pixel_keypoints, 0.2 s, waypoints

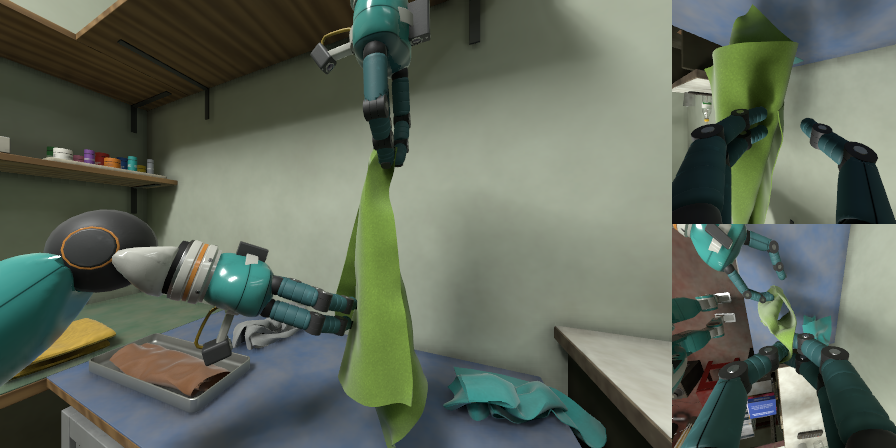R 56 -79 263, 8 98 15, 43 -17 89, 0, tips 0 -3 146, 12 5 148, -12 2 146. L -3 103 304, 86 34 39, -41 -1 91, 36, tips 0 27 146, 12 -26 147, -12 -26 147. Base. Head 26 0. Camera 1116, 0 -100 0

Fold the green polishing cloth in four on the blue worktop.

R544213501t500522486i500480489m500484492 L402584500490610494506629507t500500500i500500500m500500500 B500500500
